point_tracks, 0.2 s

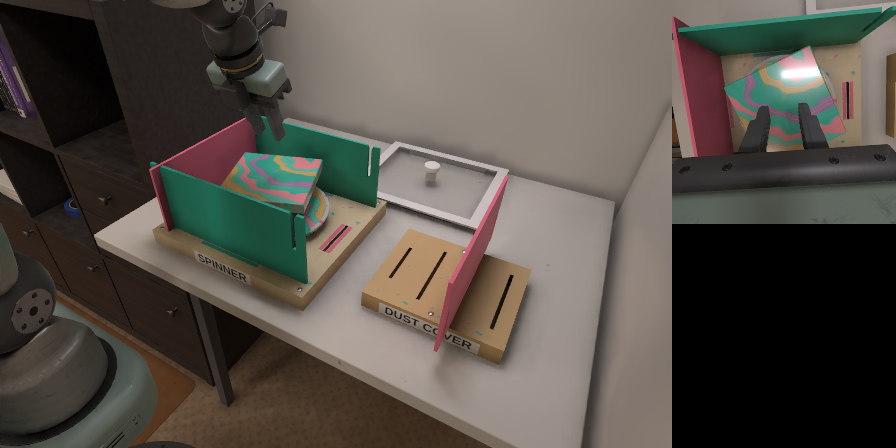R -110 -154 709, 17 57 80, 86 31 -40, 31. Base. Camera 507, 0 -80 -61
0: (242.4, 64.2, 0.612)
1: (255.1, 124.5, 0.719)
2: (280.0, 131.5, 0.699)
base: (0.000, 0.000, 0.000)

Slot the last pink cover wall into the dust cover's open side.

0: (271.3, 70.8, 0.593)
1: (280.2, 131.9, 0.699)
2: (306.6, 139.2, 0.679)
